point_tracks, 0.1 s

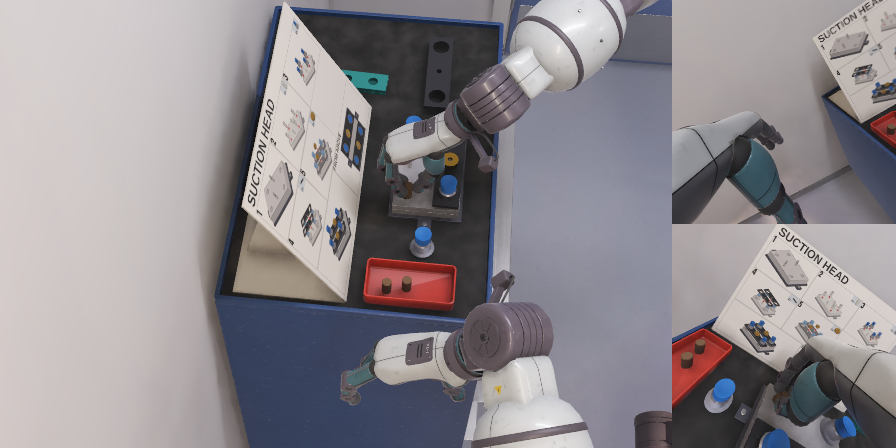R 127 -69 1787, -1 54 84, -99 -11 6, 6, tips 22 43 153, 34 70 155, 9 70 155. L 98 231 1458, 2 55 84, 100 6 -6, 119, tips 22 14 152, 30 -130 154, 6 -130 154. Base. Camera 2489, -2 -55 -84
0: (413.7, 140.8, 1.686)
1: (416.3, 183.7, 1.786)
2: (401.0, 182.1, 1.788)
3: (0.022, 0.043, 0.153)
4: (0.034, 0.070, 0.155)
5: (0.009, 0.070, 0.155)
10: (408.3, 349.7, 1.357)
11: (454.6, 391.0, 1.454)
12: (355.4, 384.4, 1.462)
13: (0.022, 0.014, 0.152)
14: (0.030, -0.130, 0.154)
15: (0.006, -0.130, 0.154)
base: (0.000, 0.000, 0.000)

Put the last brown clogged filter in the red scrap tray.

0: (416.5, 141.7, 1.657)
1: (417.1, 185.0, 1.758)
2: (405.3, 183.7, 1.759)
3: (0.022, 0.050, 0.151)
4: (0.033, 0.066, 0.154)
5: (0.009, 0.068, 0.154)
10: (408.7, 349.9, 1.357)
11: (455.0, 391.2, 1.453)
12: (355.7, 384.6, 1.461)
